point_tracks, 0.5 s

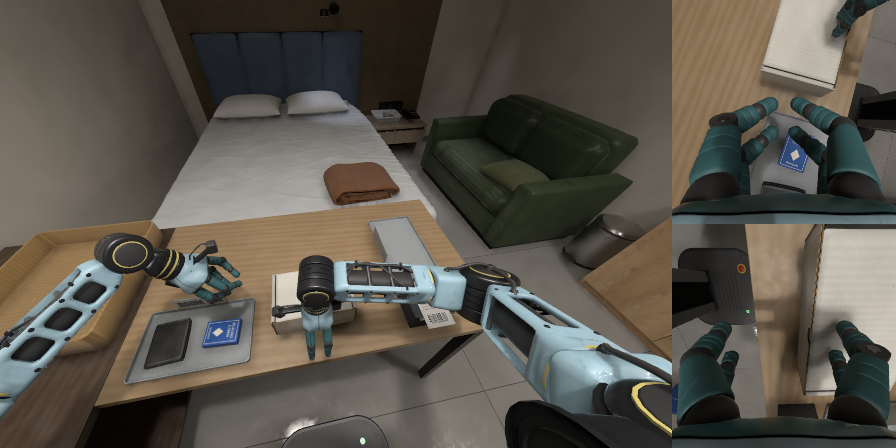R -48 252 555, -6 69 72, -19 -72 67, 109, tips 19 -62 131, 19 63 131, -19 61 131, -19 -63 131. L -264 147 559, 48 44 76, 43 64 -64, 12, tips 19 14 131, 19 -14 131, -19 -14 131, -19 14 131. Base. Camera 1458, 0 -71 -70
0: (315.5, 303.7, 0.469)
1: (319.1, 353.4, 0.512)
2: (312.5, 300.0, 0.599)
3: (0.019, -0.062, 0.131)
4: (0.019, 0.063, 0.131)
5: (-0.019, 0.061, 0.131)
6: (-0.019, -0.063, 0.131)
10: (181.2, 267.9, 0.468)
11: (230.1, 287.1, 0.548)
12: (228.6, 276.8, 0.569)
13: (0.019, 0.014, 0.131)
14: (0.019, -0.014, 0.131)
15: (-0.019, -0.014, 0.131)
16: (-0.019, 0.014, 0.131)
base: (0.000, 0.000, 0.000)

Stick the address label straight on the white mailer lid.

0: (353.1, 331.9, 0.439)
1: (348.7, 356.8, 0.521)
2: (341.7, 316.9, 0.563)
3: (0.019, -0.040, 0.131)
4: (0.019, 0.041, 0.131)
5: (-0.019, 0.040, 0.131)
6: (-0.019, -0.039, 0.131)
